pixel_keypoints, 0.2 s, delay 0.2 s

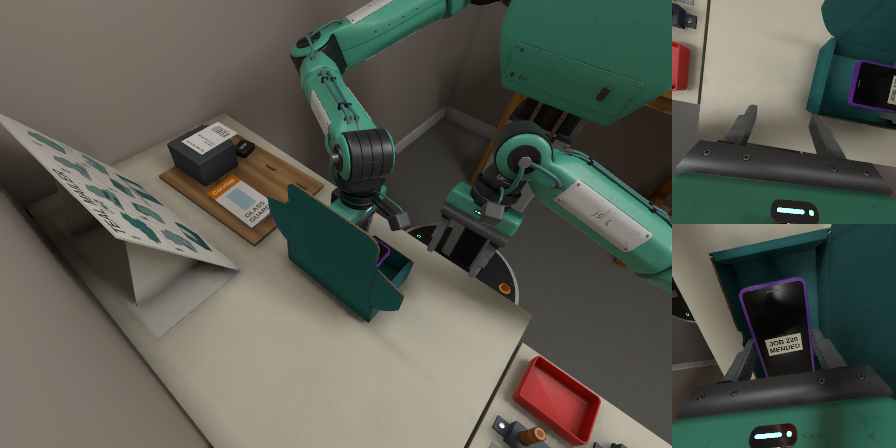R 29 31 659, -6 64 77, -64 56 -52, 71. L 208 58 602, -25 78 57, -78 -52 36, 70. Base. Camera 626, 6 -64 -77

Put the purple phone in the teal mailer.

R521480558524525543498560547 L650466500 B500500500
